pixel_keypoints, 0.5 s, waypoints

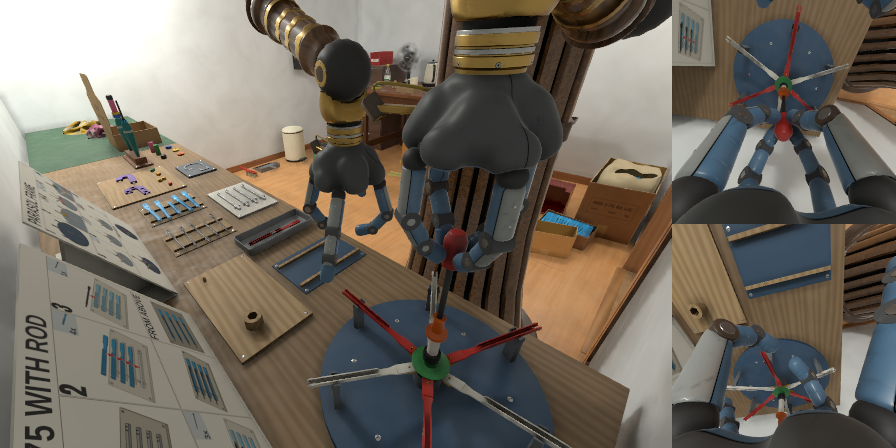R 24 17 588, 5 85 53, 97 9 -24, 27, tips 0 -23 162, 146 0 157, 0 23 163, -146 0 158. L 135 25 344, 5 85 53, -16 -51 84, 19, tips 0 18 178, 20 0 178, 0 -20 178, -19 0 178. Base. Camera 484, -5 -85 -53

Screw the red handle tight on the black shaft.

R509426500497509501524513499t500500500i499500500m500500499r500500501 L637376499623526471611539529t500485492i479500488m500521488r521500488 B500500500
